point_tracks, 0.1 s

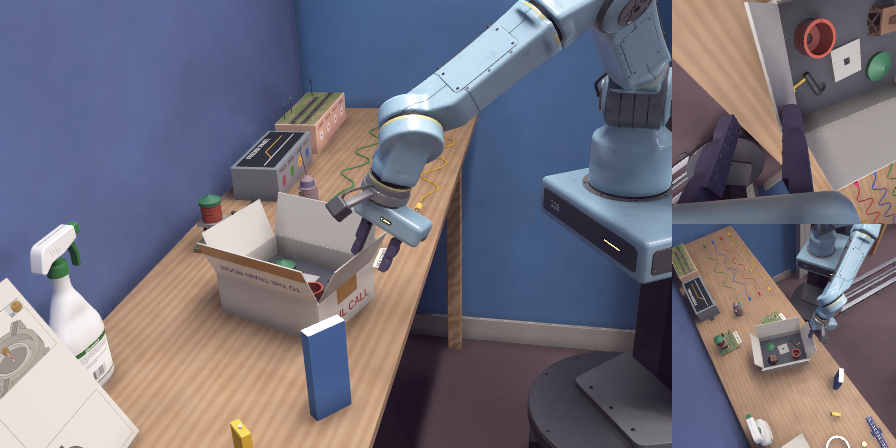R 37 34 1088, -32 82 48, -80 -50 33, 37. Base. Camera 642, -8 -90 -44
0: (390.0, 176.3, 1.031)
1: (376.7, 256.8, 1.079)
2: (344.8, 236.6, 1.098)
base: (0.000, 0.000, 0.000)

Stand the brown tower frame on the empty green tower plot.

0: (370.2, 158.8, 1.038)
1: (370.0, 243.1, 1.075)
2: (336.8, 228.5, 1.099)
base: (0.000, 0.000, -0.001)
